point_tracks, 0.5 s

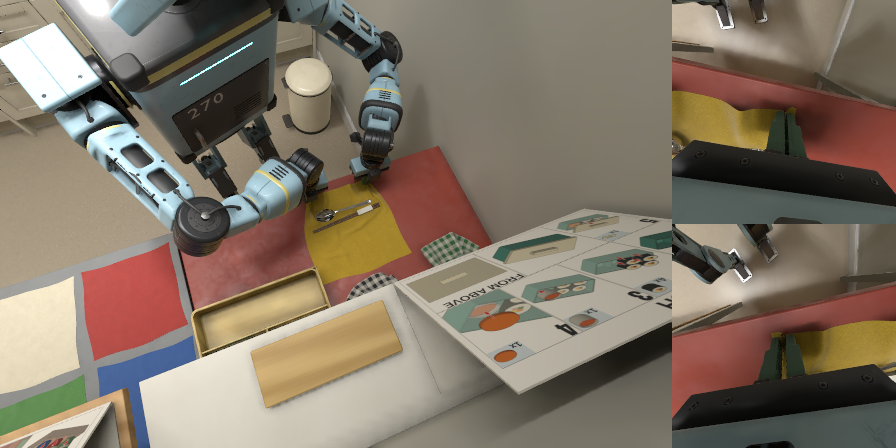R -86 -81 1032, -4 32 95, 93 -33 15, 8. L 96 -142 1061, -5 34 94, 94 -31 16, 2. Base. Camera 964, 4 -33 -94
0: (306.1, 180.4, 0.918)
1: (303.4, 198.8, 1.030)
2: (311.7, 196.0, 1.034)
10: (370.2, 159.5, 0.948)
11: (367.7, 178.0, 1.062)
12: (361.5, 180.0, 1.059)
base: (0.000, 0.000, 0.000)

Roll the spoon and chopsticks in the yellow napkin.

0: (306.2, 180.5, 0.918)
1: (303.7, 198.8, 1.030)
2: (311.6, 196.2, 1.034)
10: (370.6, 159.5, 0.947)
11: (367.9, 178.2, 1.061)
12: (362.1, 180.0, 1.058)
